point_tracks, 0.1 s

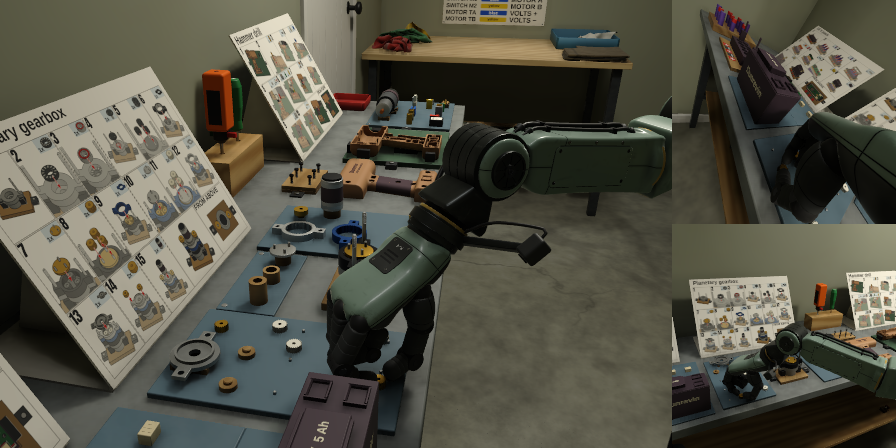R 43 169 668, -6 92 39, -88 13 -45, 1, tips 22 40 128, 25 69 131, 8 52 90, -13 48 80. Camera 437, 0 -91 -42
0: (385.0, 282.2, 0.622)
1: (383.7, 378.7, 0.673)
2: (366.8, 383.6, 0.664)
3: (0.022, 0.040, 0.128)
4: (0.025, 0.069, 0.131)
5: (0.008, 0.052, 0.090)
6: (-0.013, 0.048, 0.080)

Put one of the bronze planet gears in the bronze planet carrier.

0: (385.3, 282.5, 0.622)
1: (383.5, 379.0, 0.673)
2: (367.5, 383.6, 0.664)
3: (0.022, 0.041, 0.128)
4: (0.024, 0.068, 0.130)
6: (-0.013, 0.049, 0.080)
